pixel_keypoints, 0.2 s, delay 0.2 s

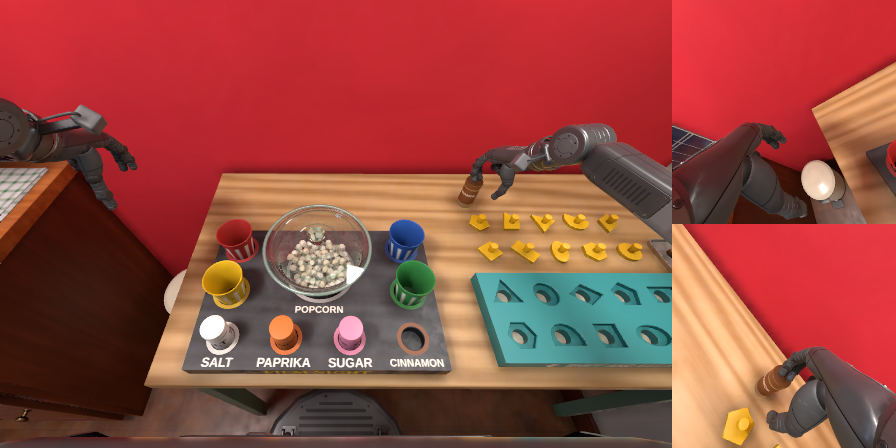R 374 -96 709, -1 60 80, -37 -75 55, 51, tips 15 13 124, 23 78 125, 6 78 124, -10 40 66, -21 39 59. L -399 -76 523, 0 62 78, 17 77 -61, 86, tips 15 3 125, 24 -98 125, 6 -97 125, -10 -40 66, -21 -39 59. Base. Head 0 52. Camera 1472, 0 -62 -78

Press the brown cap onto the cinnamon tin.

R670387513657463504637432512t500500500i501503501m500504501r500500499l500500499 L237349502276466505292410498t500500500i500500500m500500500r500500500l500500500 B500500500 E500500
